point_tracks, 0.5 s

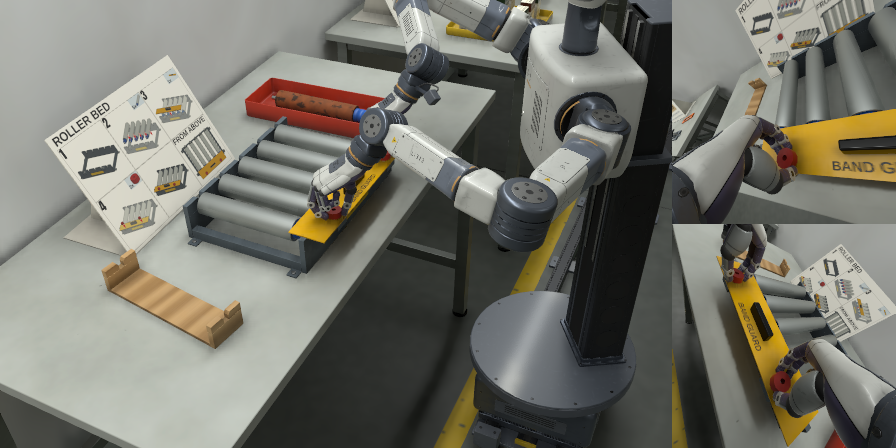R 108 -161 1732, 6 80 60, -98 16 -12, 22, tips 12 28 124, 25 66 125, 6 64 124, -9 40 62, -21 40 56. L -4 -27 1564, 6 80 60, 100 -6 -2, 23, tips 17 -28 124, 24 -66 125, 5 -65 125, -10 -40 62, -21 -40 56. Base. Camera 1032, -5 -79 -60
0: (381.4, 104.4, 1.660)
1: (391.6, 150.3, 1.734)
2: (373.7, 153.1, 1.729)
3: (0.012, 0.028, 0.124)
4: (0.025, 0.066, 0.125)
5: (0.006, 0.064, 0.124)
6: (-0.009, 0.040, 0.062)
7: (-0.021, 0.040, 0.056)
10: (329.6, 159.7, 1.493)
11: (343.7, 209.1, 1.564)
12: (322.8, 210.3, 1.565)
13: (0.017, -0.028, 0.124)
14: (0.024, -0.066, 0.125)
15: (0.005, -0.065, 0.125)
16: (-0.010, -0.040, 0.062)
17: (-0.021, -0.040, 0.056)
base: (0.000, 0.000, 0.000)

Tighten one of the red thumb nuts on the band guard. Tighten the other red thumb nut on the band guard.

0: (380.7, 104.9, 1.658)
1: (386.7, 154.2, 1.722)
2: (376.9, 149.9, 1.739)
3: (0.018, 0.037, 0.122)
4: (0.023, 0.061, 0.124)
5: (0.006, 0.062, 0.124)
6: (-0.009, 0.040, 0.058)
7: (-0.021, 0.041, 0.052)
10: (329.4, 160.1, 1.491)
11: (337.1, 213.1, 1.554)
12: (328.8, 206.8, 1.573)
13: (0.015, -0.042, 0.120)
14: (0.023, -0.056, 0.123)
15: (0.006, -0.059, 0.122)
16: (-0.010, -0.041, 0.057)
17: (-0.021, -0.041, 0.052)
base: (0.000, 0.000, 0.001)
